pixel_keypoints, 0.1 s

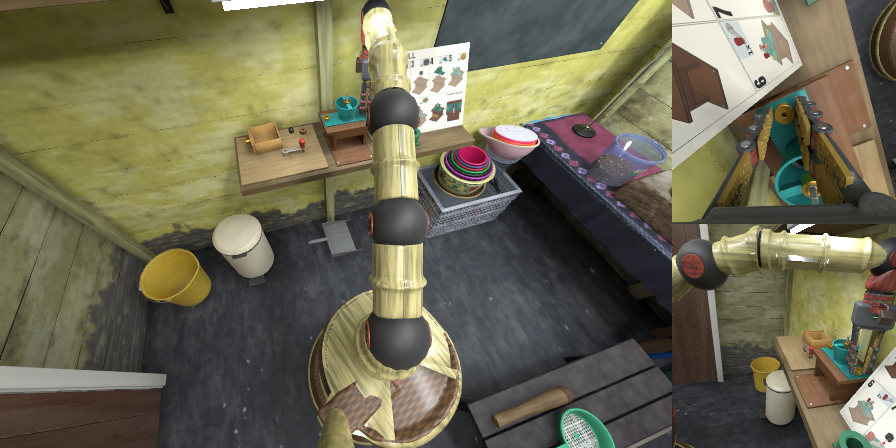R 113 -448 952, 0 53 85, -11 84 -53, 29. Base. Camera 1485, 0 -54 -84

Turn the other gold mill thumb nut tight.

R532274500526317502531330498 B500500500
